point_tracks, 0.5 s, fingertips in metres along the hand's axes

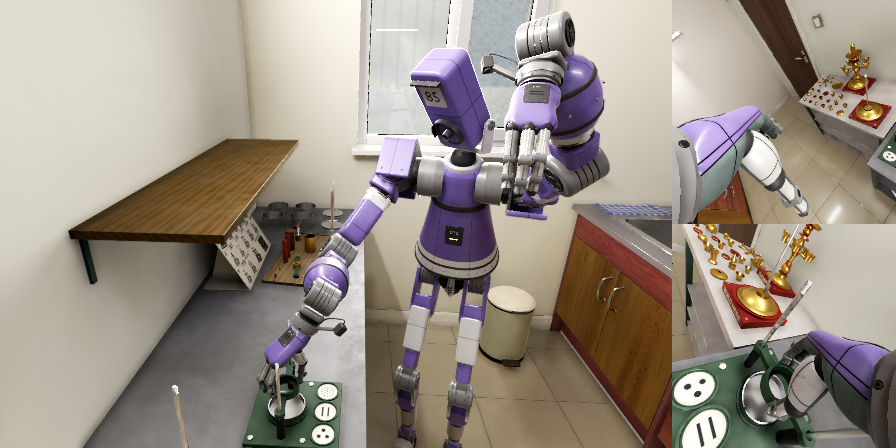R -116 371 918, -2 92 38, -85 19 -50, 57, tips 15 11 124, 24 82 125, 6 83 125, -11 43 56. L 271 -74 613, -1 92 38, 39 -35 85, 96, tips 15 12 123, 21 -106 124, 4 -106 125, -13 -107 122. Base. Camera 783, 0 -93 -38
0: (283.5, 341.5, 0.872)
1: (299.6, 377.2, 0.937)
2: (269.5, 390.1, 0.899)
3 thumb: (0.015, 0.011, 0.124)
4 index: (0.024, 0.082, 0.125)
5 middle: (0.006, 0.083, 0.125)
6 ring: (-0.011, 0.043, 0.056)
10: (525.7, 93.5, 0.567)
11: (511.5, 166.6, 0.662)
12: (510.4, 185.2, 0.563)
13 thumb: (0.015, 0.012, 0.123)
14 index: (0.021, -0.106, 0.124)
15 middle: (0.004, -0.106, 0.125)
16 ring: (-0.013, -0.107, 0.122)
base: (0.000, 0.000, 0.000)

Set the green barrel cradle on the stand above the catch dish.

0: (283.7, 343.0, 0.874)
1: (297.0, 379.8, 0.935)
2: (272.6, 390.2, 0.904)
3 thumb: (0.015, 0.026, 0.123)
4 index: (0.023, 0.074, 0.125)
5 middle: (0.006, 0.074, 0.124)
10: (525.9, 93.7, 0.567)
11: (511.6, 166.7, 0.662)
12: (510.6, 185.3, 0.564)
